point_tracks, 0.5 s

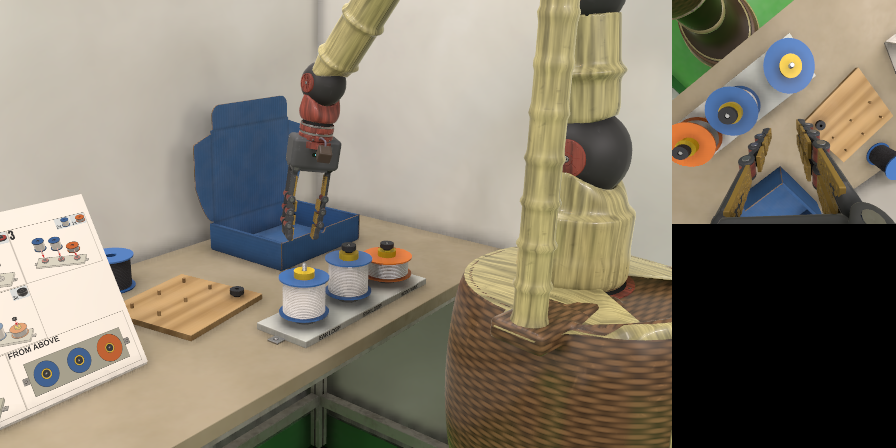R -65 7 1422, -15 94 30, -95 -5 -32, 40. Base. Camera 596, 1 -95 -30
0: (310.1, 166.2, 1.386)
1: (316.2, 227.2, 1.431)
2: (286.0, 225.6, 1.412)
base: (0.000, 0.000, 0.000)

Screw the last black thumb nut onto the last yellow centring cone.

0: (283.5, 178.3, 1.385)
1: (286.8, 232.6, 1.454)
2: (267.1, 240.6, 1.407)
